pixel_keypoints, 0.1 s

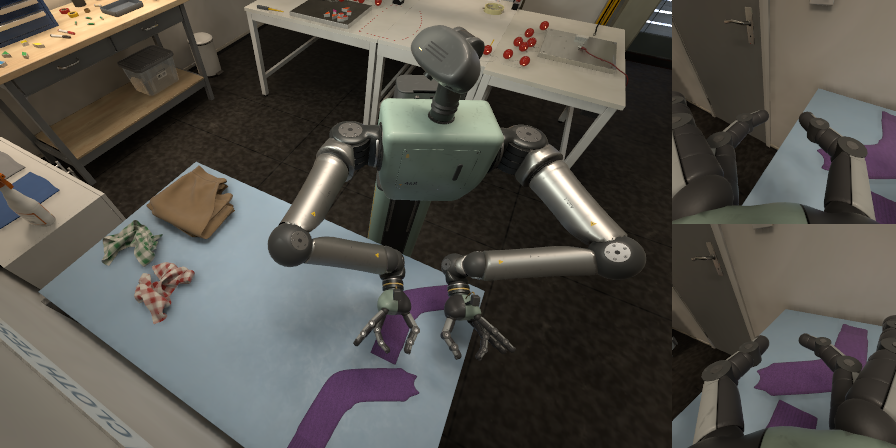R 158 319 826, -2 89 -45, -100 -2 0, 34, tips 0 -27 145, 23 102 129, 0 25 146, -23 103 129. L 340 332 819, -3 89 -45, -100 -2 2, 35, tips 0 27 145, 23 -103 129, 0 -26 146, -23 -103 129. Base. Camera 1824, 0 -60 -80

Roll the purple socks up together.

R556613500571682500547681500t500500500i500500500m500500500r500500500 L623620500617690500642691500t500500500i500500500m500500500r500500501 B504504502
